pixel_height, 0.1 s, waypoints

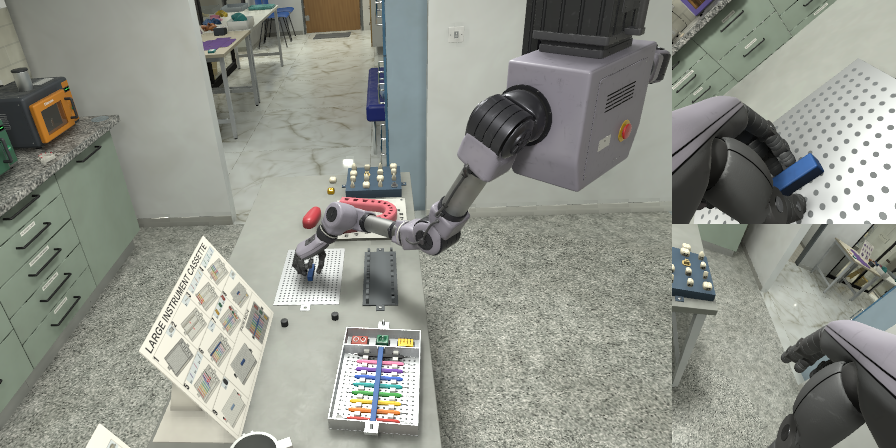R 640 614 1892, 0 100 0, -66 0 75, 96, tips 15 -12 123, 26 105 124, 5 106 125, -16 106 122, -40 102 103. L -146 927 1333, 0 100 0, 100 0 -7, 27, tips 15 -26 124, 22 -68 125, 5 -68 125, -11 -40 66, -27 -38 60. Base. Camera 946, -4 50 87, 100 8 0

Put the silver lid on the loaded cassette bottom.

R523096331t500500500i500500500 L310269020500501500496t500497500i500504500m500504500r500500499l500500500 B500500500
